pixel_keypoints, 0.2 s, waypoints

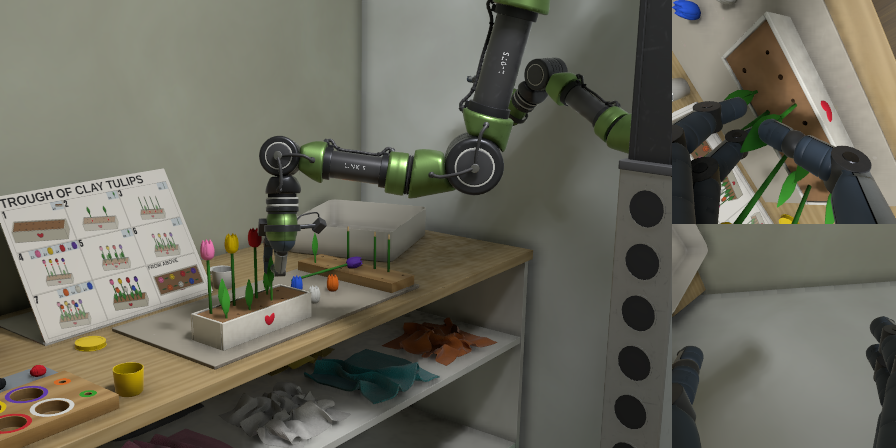R 353 -289 2216, -60 -7 80, -8 -99 -14, 126, tips 0 -75 146, 12 74 147, -12 74 147. L -116 94 1694, -13 76 64, 18 65 -74, 1, tips 0 -10 136, 12 -37 147, -12 -19 149. Base. Camera 611, 0 -97 -23

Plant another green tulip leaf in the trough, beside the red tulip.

R675324500641370500637283500t500500500i500500500m500500500 L445501502440575503438567501t500493495i500500500m500515494 B500500500
